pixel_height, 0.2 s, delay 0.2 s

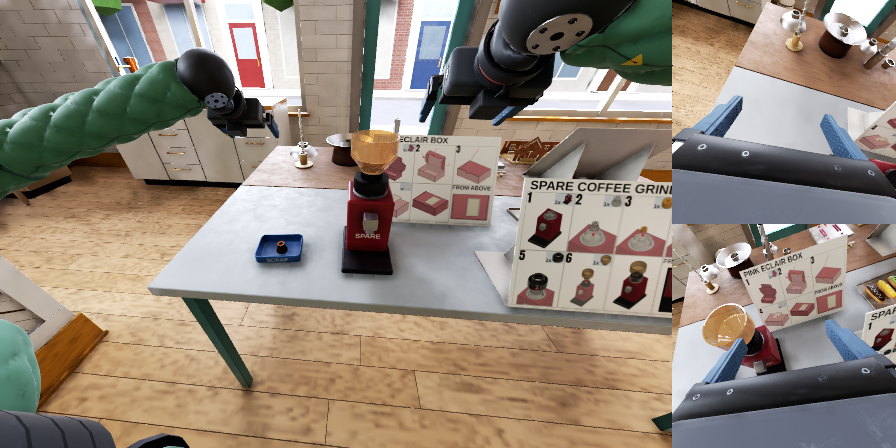R 213 80 414, 15 60 79, 98 0 -19, 110. L -219 162 623, 1 63 78, 100 0 -2, 110. Camera 479, 0 60 80, 100 0 0

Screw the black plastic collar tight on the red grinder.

done
